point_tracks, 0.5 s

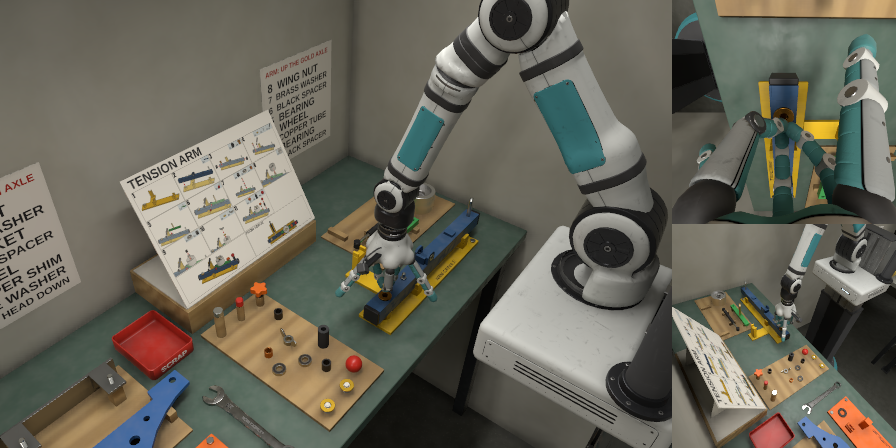R 109 135 1231, -3 79 61, 4 -61 79, 0, tips 0 -5 143, 100 -33 140, 6 5 144, -7 4 144, -100 -32 140. Base. Camera 953, 2 -79 -61
0: (389.6, 242.6, 1.157)
1: (384.9, 287.8, 1.223)
2: (384.7, 281.4, 1.239)
3: (0.000, -0.005, 0.143)
4: (0.100, -0.033, 0.140)
5: (0.006, 0.005, 0.144)
6: (-0.007, 0.004, 0.144)
7: (-0.100, -0.032, 0.140)
base: (0.000, 0.000, 0.000)

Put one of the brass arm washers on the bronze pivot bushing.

0: (390.0, 239.8, 1.153)
1: (385.4, 286.6, 1.216)
2: (385.0, 278.0, 1.237)
3: (0.000, -0.011, 0.147)
4: (0.113, -0.037, 0.129)
5: (0.007, 0.010, 0.147)
6: (-0.007, 0.009, 0.147)
7: (-0.113, -0.037, 0.129)
